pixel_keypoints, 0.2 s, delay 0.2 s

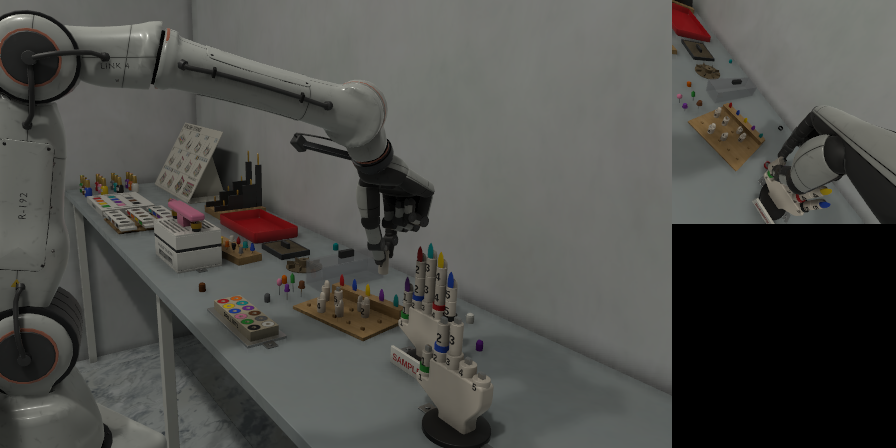R 86 47 1031, 2 95 30, 54 -26 80, 1, tips 21 51 176, 23 84 178, 9 63 89, -14 60 80, -31 59 72. Base. Camera 508, 2 -97 -26

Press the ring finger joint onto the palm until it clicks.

R569444380564557384570552381t502518493i503482493m500501499r500500500l501500500 B500500500
